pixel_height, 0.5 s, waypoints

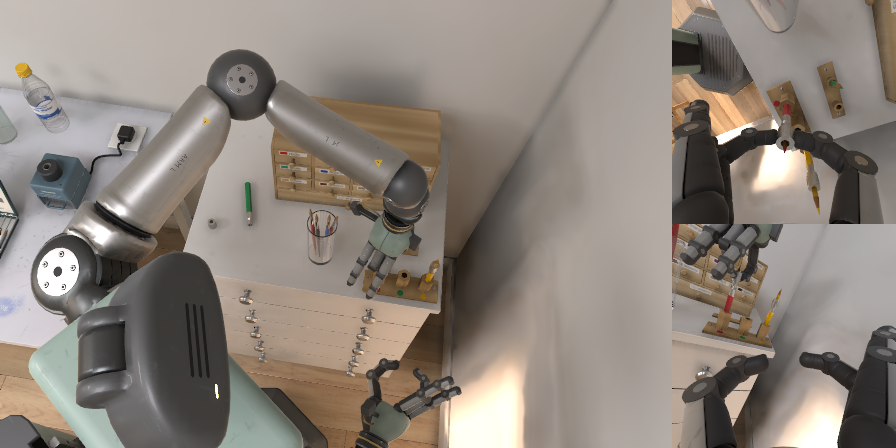R 194 1037 248, 45 -8 89, 75 -50 -43, 32, tips 0 -25 129, 23 99 132, 0 24 131, -23 101 131. L 153 995 459, -3 100 -4, 60 4 80, 12, tips 0 17 128, 23 -87 141, 0 -13 130, -23 -87 142. Base. Camera 1125, 5 88 47, 100 -5 0

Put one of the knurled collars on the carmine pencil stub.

R407364088500500500501t500500500i500505495m500501500r500503497 L384258123500500500488t500490495i500500500m500518488r500500500 B500500500
